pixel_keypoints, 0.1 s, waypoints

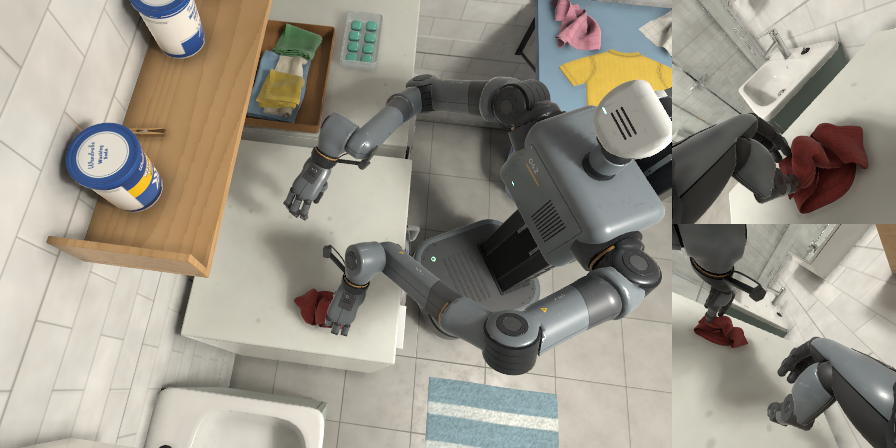R -68 -45 1183, -12 46 88, -61 66 -43, 40, tips 17 19 123, 26 75 124, 6 75 124, -15 75 121. L 6 229 1183, -1 34 94, 38 -87 32, 28, tips 17 -25 123, 26 -69 124, 6 -69 124, -15 -70 121. Base. Camera 2095, 0 -33 -94

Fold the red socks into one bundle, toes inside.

R476434500481459501464485499t500499500i500500500m500500500r500500500 L502615476506613480498644477t500503500i500497500m500497500r500497500 B500500500
